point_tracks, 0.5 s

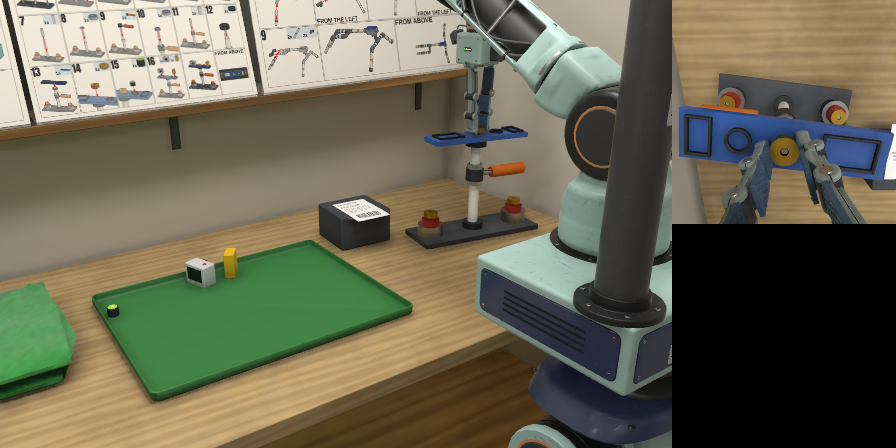R 297 -214 1400, 2 93 37, -72 27 -64, 27. Base. Camera 568, -2 -93 -36
0: (480.1, 62.1, 1.356)
1: (483.5, 118.6, 1.415)
2: (470.3, 122.5, 1.385)
base: (0.000, 0.000, 0.000)

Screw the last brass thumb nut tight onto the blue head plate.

0: (480.1, 61.2, 1.356)
1: (486.8, 116.8, 1.422)
2: (466.7, 122.5, 1.378)
